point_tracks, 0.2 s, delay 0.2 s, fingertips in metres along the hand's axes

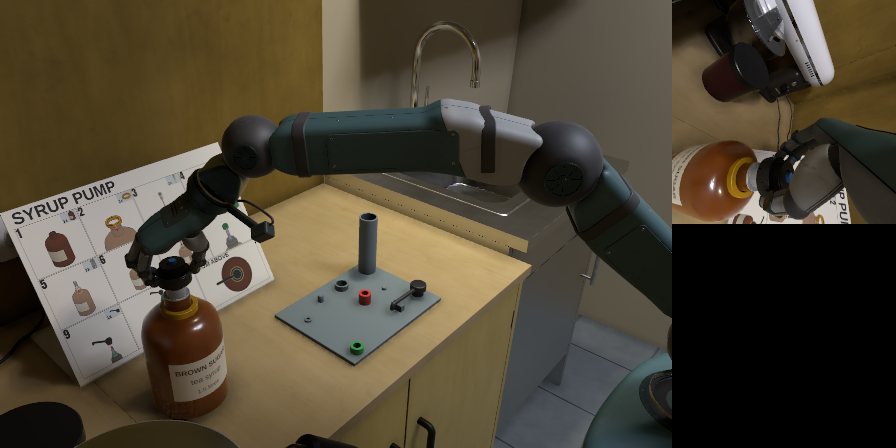R -230 65 851, -14 61 78, -93 19 -32, 41, tips 16 18 124, 24 74 126, 6 74 125. Camera 1500, 0 -88 -48
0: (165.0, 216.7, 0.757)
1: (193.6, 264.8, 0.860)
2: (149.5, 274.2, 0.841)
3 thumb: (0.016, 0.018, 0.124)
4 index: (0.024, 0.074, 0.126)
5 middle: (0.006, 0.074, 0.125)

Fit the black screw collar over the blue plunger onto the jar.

0: (161.0, 233.1, 0.766)
1: (187.8, 277.4, 0.868)
2: (155.5, 287.1, 0.854)
3 thumb: (0.017, 0.035, 0.121)
4 index: (0.023, 0.065, 0.124)
5 middle: (0.007, 0.066, 0.123)
